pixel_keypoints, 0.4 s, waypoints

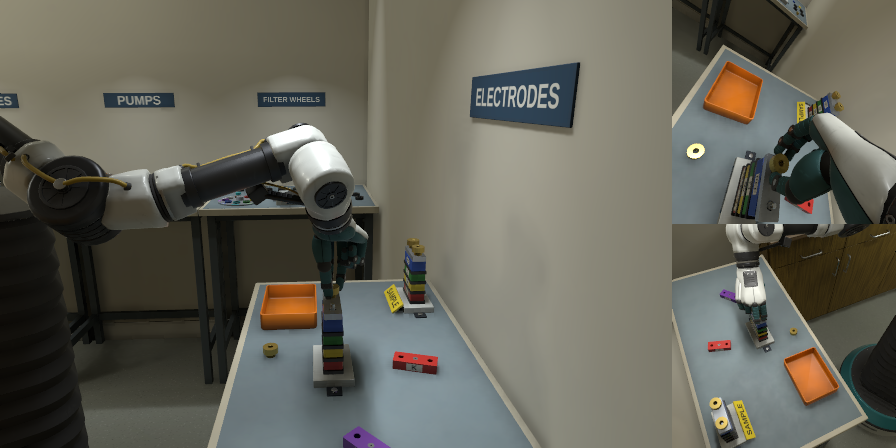R -7 101 765, 1 97 26, 23 -25 94, 22, tips 15 27 124, 24 64 126, 6 64 125, -10 43 56, -22 42 51. Base. Camera 432, 0 -97 -26

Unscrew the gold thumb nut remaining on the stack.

R493484499482596506504585492t500499500i500502500m500503500r500500500l500500500 B500500500
